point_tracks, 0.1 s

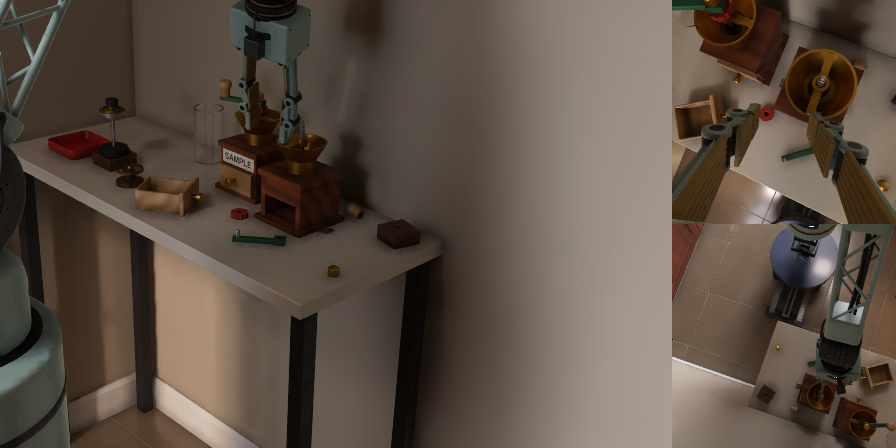R -125 -192 1800, -6 75 66, 86 37 -34, 63. Camera 778, 5 -91 -41
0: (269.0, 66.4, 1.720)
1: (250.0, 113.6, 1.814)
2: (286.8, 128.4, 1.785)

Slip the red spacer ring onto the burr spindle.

0: (249.5, 74.3, 1.706)
1: (239.4, 117.2, 1.810)
2: (269.5, 133.8, 1.777)
